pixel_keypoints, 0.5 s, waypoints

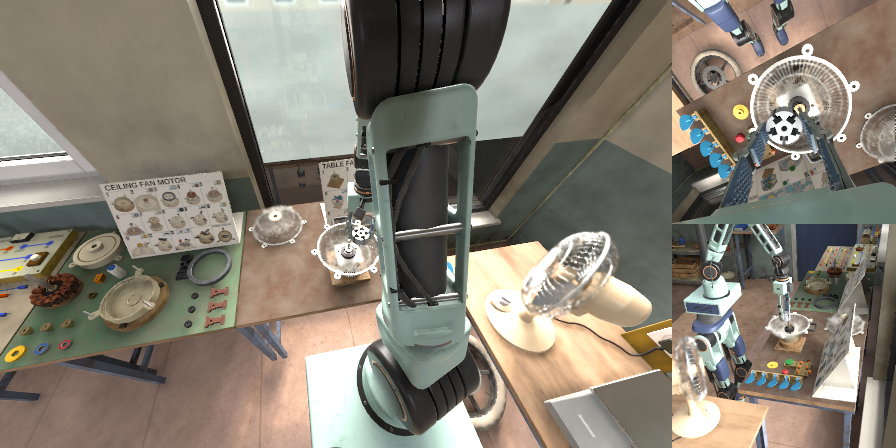R 80 27 720, 1 66 75, -100 0 1, 55. Base. Camera 789, 0 -66 -75

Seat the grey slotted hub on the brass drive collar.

R515470507522508511503512501 B500500500
